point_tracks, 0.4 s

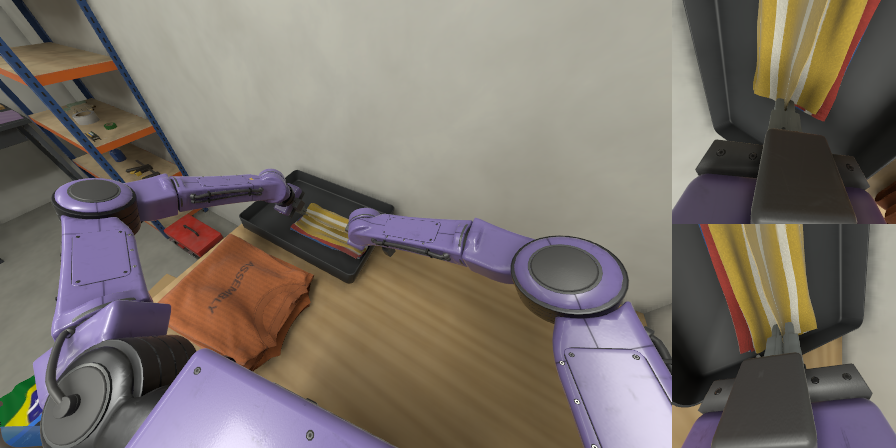R 77 38 737, 4 14 99, 44 -89 11, 5. L -125 -49 812, 25 27 93, -45 88 -13, 2. Base. Head 22 48. Camera 1446, 0 -67 -74
0: (361.3, 230.5, 0.618)
1: (356.7, 238.0, 0.735)
2: (360.0, 231.1, 0.738)
10: (285.2, 196.9, 0.701)
11: (299.0, 212.1, 0.811)
12: (301.9, 206.7, 0.814)
base: (0.000, 0.000, 0.000)
head: (0.383, 0.835)

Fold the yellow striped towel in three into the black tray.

0: (359.1, 234.9, 0.618)
1: (354.5, 242.2, 0.735)
2: (357.2, 236.8, 0.738)
10: (283.1, 201.4, 0.701)
11: (296.7, 217.0, 0.810)
12: (299.9, 211.1, 0.814)
